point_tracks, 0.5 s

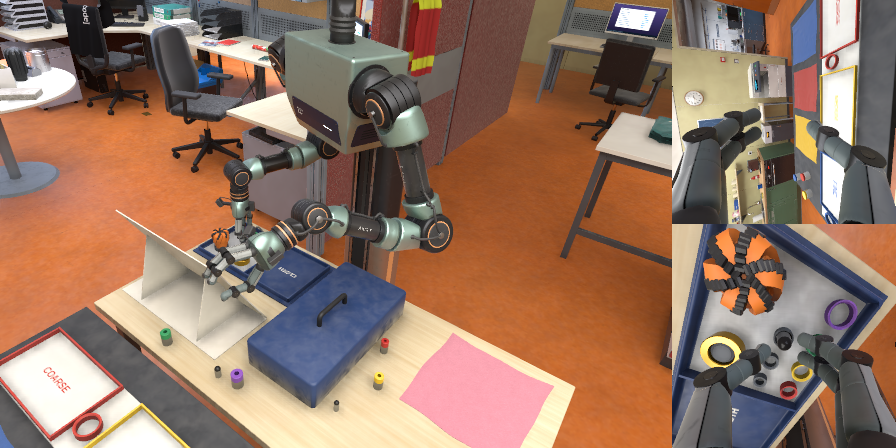R -314 33 1582, -4 81 59, 12 -58 80, 29, tips 0 -23 146, 12 23 147, -12 23 147. L -231 122 931, -76 59 -27, 26 65 71, 50, tips 0 34 145, 12 -33 147, -12 -33 147. Base. Camera 966, 4 -84 -55
0: (239.5, 203.4, 1.512)
1: (240.5, 237.1, 1.563)
2: (244.5, 228.4, 1.602)
3: (0.000, -0.023, 0.146)
4: (0.012, 0.023, 0.147)
5: (-0.012, 0.023, 0.147)
10: (267.2, 247.5, 0.963)
11: (226.6, 293.4, 0.955)
12: (211.4, 273.8, 0.906)
13: (0.000, 0.034, 0.145)
14: (0.012, -0.033, 0.147)
15: (-0.012, -0.033, 0.147)
base: (0.000, 0.000, 0.000)

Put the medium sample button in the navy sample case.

0: (238.0, 187.2, 1.478)
1: (239.1, 222.2, 1.529)
2: (243.2, 213.7, 1.569)
3: (0.000, -0.024, 0.145)
5: (-0.012, 0.024, 0.147)
10: (250.8, 290.7, 0.966)
11: (224.9, 341.9, 0.975)
12: (211.2, 339.1, 0.934)
13: (0.000, 0.023, 0.145)
14: (0.012, -0.022, 0.147)
15: (-0.012, -0.022, 0.146)
